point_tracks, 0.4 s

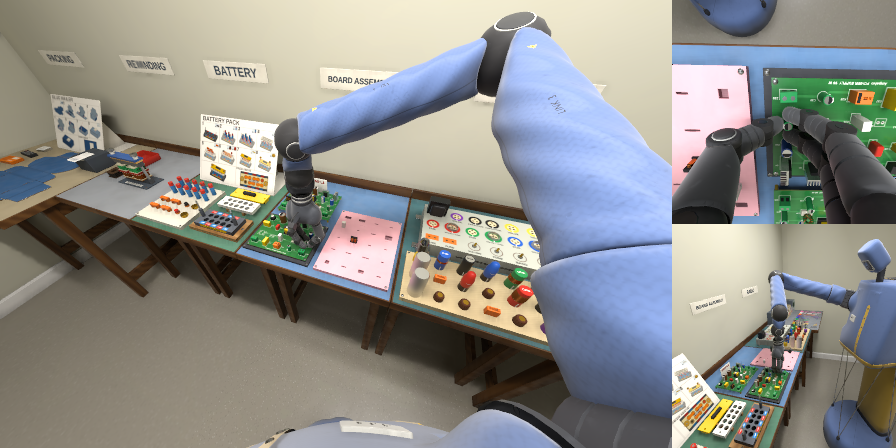R -97 60 759, 0 72 69, -93 -26 27, 0, tips 0 -12 177, 15 7 178, -15 9 178. Base. Head -7 43. Camera 1425, 0 -73 -68
0: (303.2, 214.1, 0.676)
1: (309.1, 241.5, 0.756)
2: (303.9, 239.8, 0.762)
3: (0.000, -0.012, 0.177)
4: (0.015, 0.007, 0.178)
5: (-0.015, 0.009, 0.178)
base: (0.000, 0.000, 0.000)
head: (-0.125, 0.750)

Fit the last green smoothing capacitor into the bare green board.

0: (303.2, 214.2, 0.677)
1: (310.9, 242.2, 0.755)
2: (302.1, 239.4, 0.764)
3: (0.000, -0.019, 0.177)
4: (0.015, 0.018, 0.178)
5: (-0.015, 0.018, 0.178)
head: (-0.123, 0.750)
